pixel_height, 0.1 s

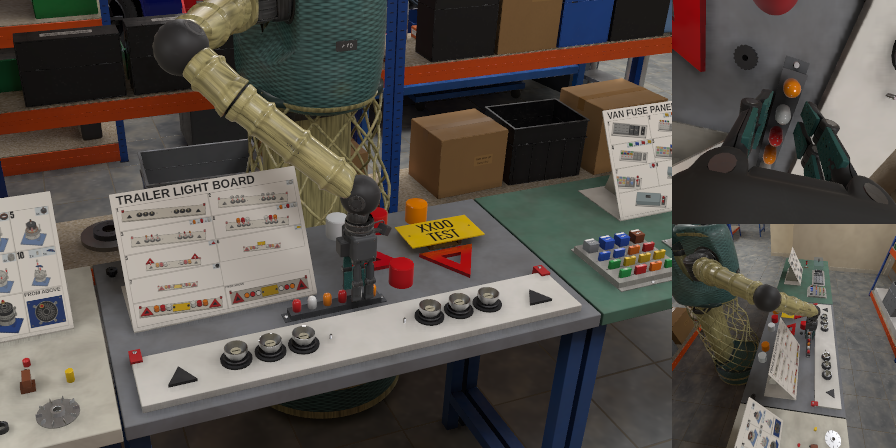R 56 1010 1518, 0 100 0, 35 0 -94, 40. Base. Camera 1058, 0 49 87, 100 -1 0

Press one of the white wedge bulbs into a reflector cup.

R357286045500500500500
